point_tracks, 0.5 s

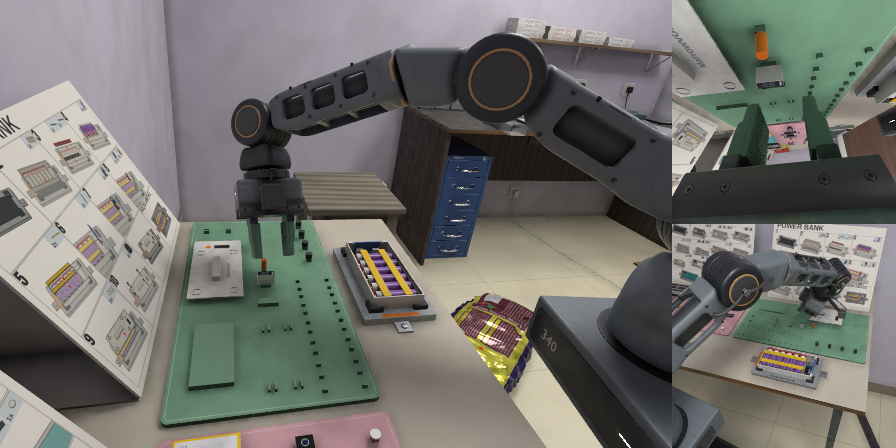R -96 38 627, 9 100 -4, 94 -7 33, 36. Base. Camera 1192, 9 -89 -44
0: (265.1, 169.5, 0.631)
1: (253.0, 249.9, 0.618)
2: (289.8, 246.5, 0.636)
base: (0.000, 0.000, 0.000)

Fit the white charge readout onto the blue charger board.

0: (263.2, 176.8, 0.637)
1: (246.3, 255.8, 0.620)
2: (283.7, 254.4, 0.634)
